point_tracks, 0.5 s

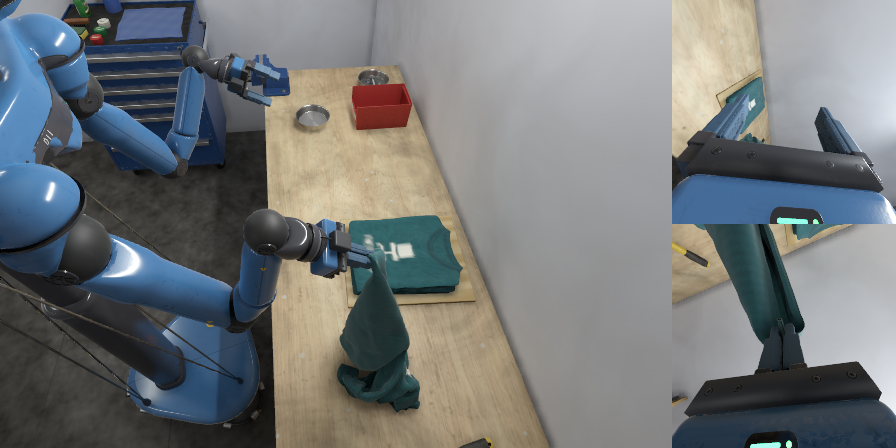R 64 70 745, 81 26 53, -3 -88 47, 7. L -194 -404 1133, 92 29 26, 37 -44 -82, 94. Base. Camera 1991, 3 -58 -81
0: (316.7, 244.8, 0.680)
1: (367.7, 264.9, 0.738)
2: (366.7, 252.2, 0.751)
10: (230.7, 72.9, 1.102)
11: (274.9, 74.1, 1.086)
12: (266.2, 101.8, 1.180)
base: (0.000, 0.000, 0.000)

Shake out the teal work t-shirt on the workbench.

0: (311.5, 214.3, 0.606)
1: (377.6, 230.4, 0.646)
2: (375.5, 217.4, 0.659)
10: (235.4, 84.4, 1.077)
11: (277.8, 85.0, 1.040)
12: (272.8, 114.3, 1.137)
